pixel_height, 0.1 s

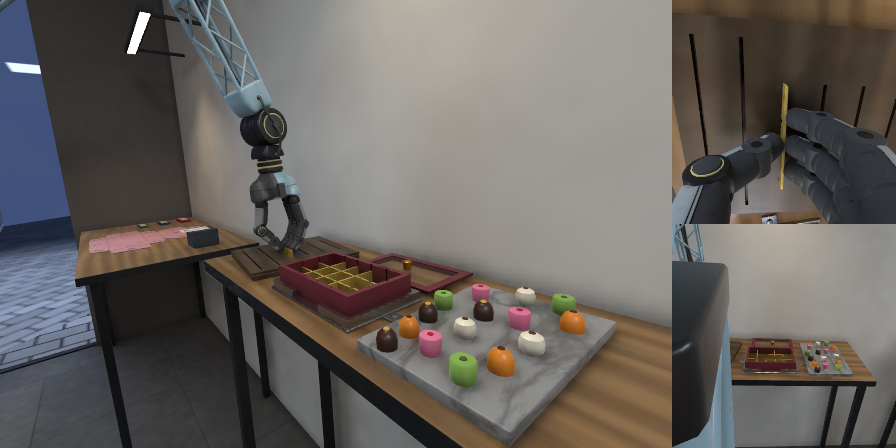R -142 189 803, 7 100 4, 88 -8 46, 0, tips 0 -12 176, 30 10 178, 0 10 178, -30 11 178. Camera 232, -1 18 98, 100 6 0

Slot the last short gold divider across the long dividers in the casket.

R282237056t500509495i500496499m500496499r500495499
